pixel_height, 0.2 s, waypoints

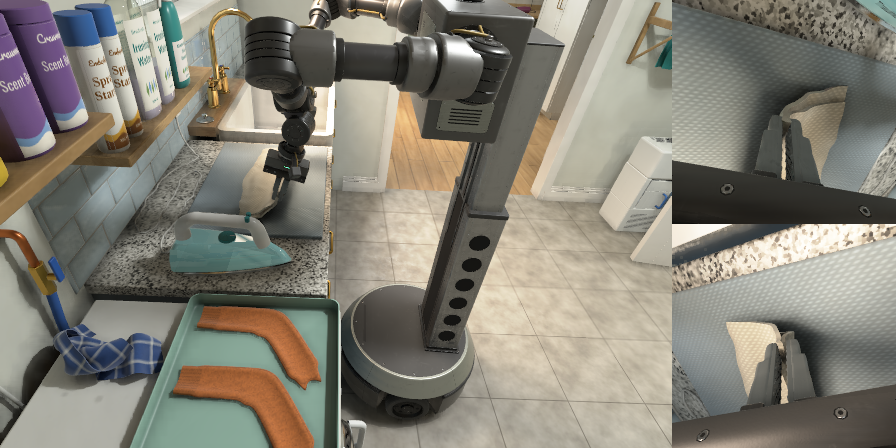R -128 593 1285, -29 96 0, 96 29 -1, 7. L -131 593 897, -29 96 0, -96 -29 0, 6. Base. Camera 681, 3 61 80, 100 -5 0

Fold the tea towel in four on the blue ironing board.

R301143056499500507501 L291205056500500507499 B500500500
